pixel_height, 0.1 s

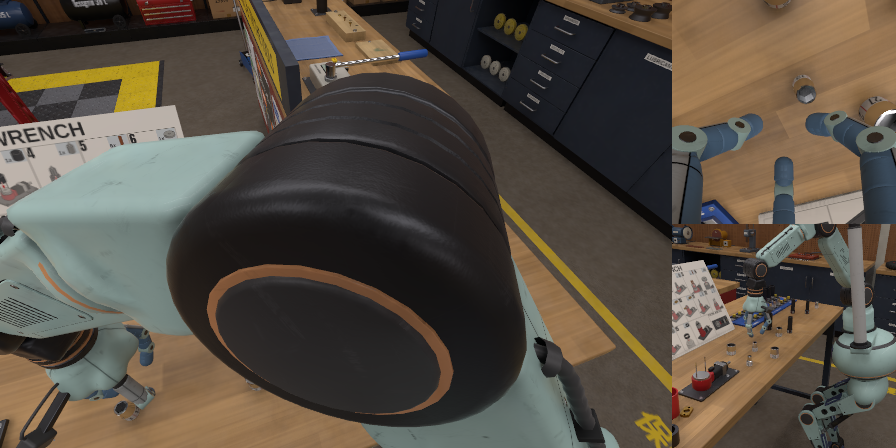R -296 506 135, 0 100 0, -81 0 59, 43, tips 0 -29 146, 26 15 147, -26 15 147. Base. Camera 565, 0 75 66, 100 0 0

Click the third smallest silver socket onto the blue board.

R115397056499500501500t500500500i500500500m500500500 B500500500
